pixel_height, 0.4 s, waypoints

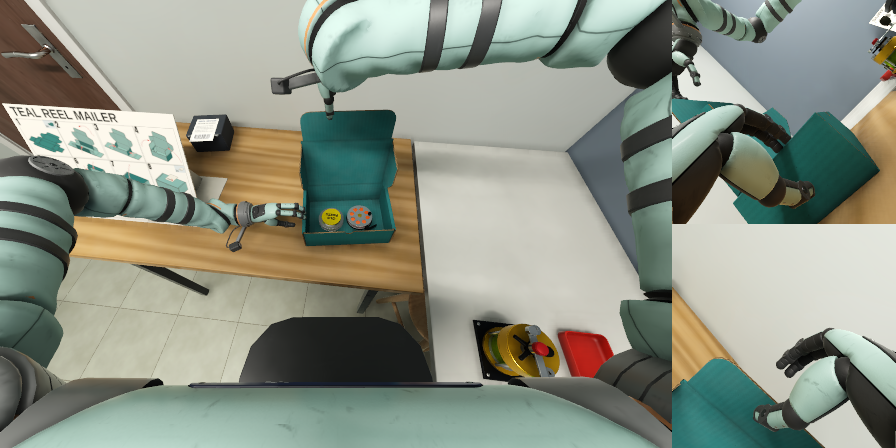R -13 256 420, -1 97 24, -5 -24 97, 44, tips 13 11 104, 18 68 106, 4 68 105. L -105 517 311, 78 61 10, -61 79 -3, 44, tips 13 -11 104, 19 -68 105, 4 -68 105. Base. Head 0 53. Camera 581, 0 87 50, 100 0 0

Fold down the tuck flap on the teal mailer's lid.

R329112298509500501479t500512500i500488500m500488500 L296221052500500504485t500500500i499523496m500512498 B500500500
